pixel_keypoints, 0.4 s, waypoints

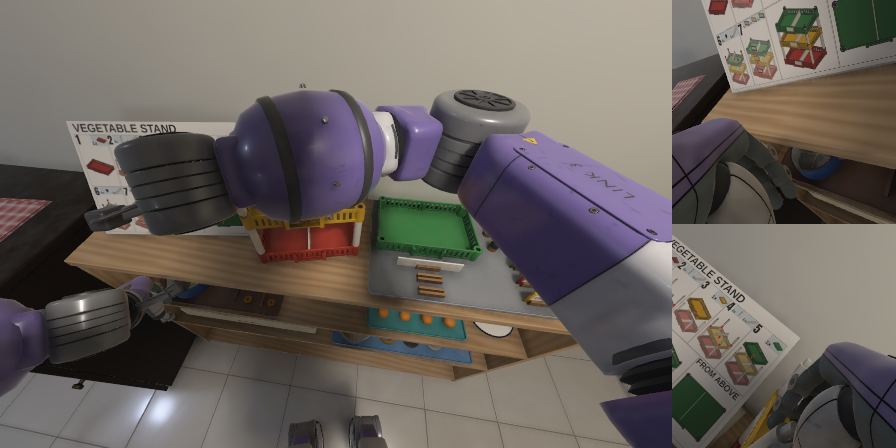R -183 -48 399, -9 39 92, -24 -90 36, 9, tips 15 34 124, 24 58 125, 6 58 125, -10 43 56. L -364 181 483, 0 65 76, 70 55 -46, 26, tips 15 -26 124, 24 -67 125, 6 -67 126, -10 -40 66. Base. Head -4 50. Camera 528, 0 -64 -76

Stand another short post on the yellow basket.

R367369549397458521396445518t502515495i498490496m500494497r500500500 L290588500334639497326612503t500500500i500501500m500500500r500500500 B500500500 E500500
